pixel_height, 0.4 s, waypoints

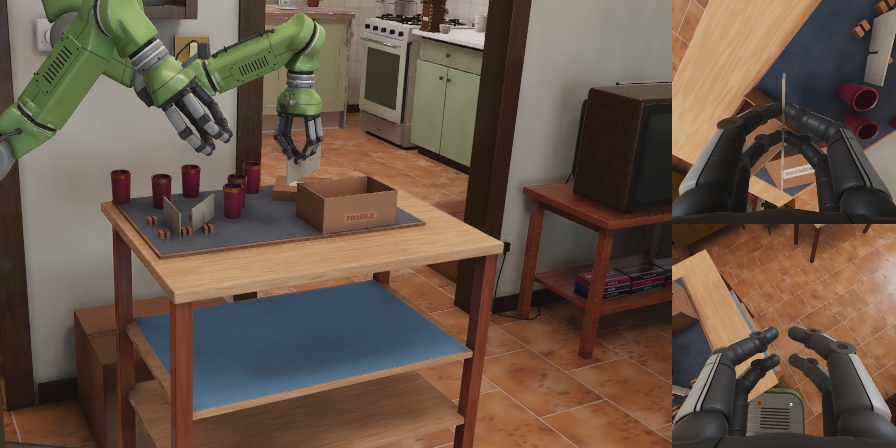R -179 320 1312, 64 77 2, -3 5 -100, 10, tips 18 -13 147, 18 13 146, -18 13 146, -18 -13 146. L -57 446 1717, 0 100 -1, -93 1 37, 0, tips 18 5 145, 18 -7 146, -18 -7 145, -18 5 145. Base. Camera 618, 2 33 94, 100 -6 0

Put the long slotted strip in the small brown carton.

R214138298500500500501t500500499i500500500m500500501r500500501 L337158162501533500500t500478486i500534478m500533478r500469479 B500500500
